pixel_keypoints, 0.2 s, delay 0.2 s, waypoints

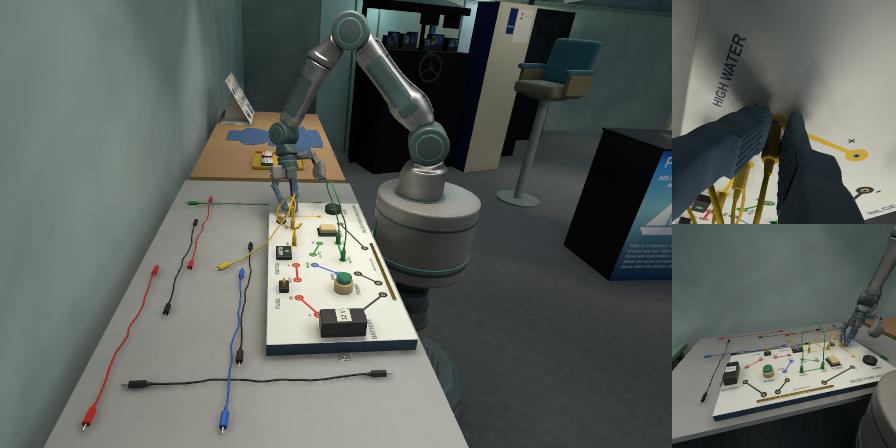R -143 -48 1394, 11 99 7, 94 -12 32, 12. Base. Camera 629, 7 -90 -44

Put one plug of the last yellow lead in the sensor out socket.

R452423500451479499462476501 B501499500
